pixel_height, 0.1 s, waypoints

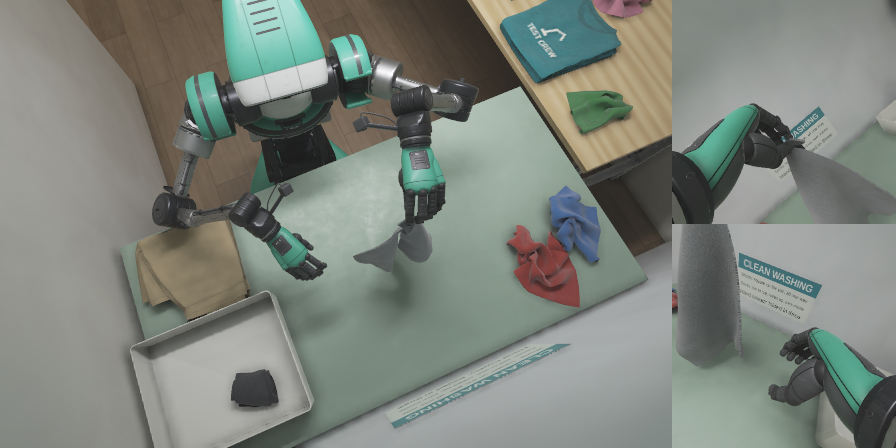R -73 1001 213, 46 89 -2, 50 -28 -82, 50, tips 15 14 125, 21 79 126, 4 79 125, -13 80 122, -28 82 109. L 136 770 247, 6 82 -57, -9 57 82, 0, tips 19 -45 121, 23 -59 126, 4 -52 124, -12 -51 122, -28 -53 109. Base. Camera 1206, -2 96 29, 100 2 0

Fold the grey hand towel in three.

R319254202505512499496t500503500i500498500m500498500r500499500l500498500 L411215435t501475486i496521491m500505497r500499500l500499500 B500501500
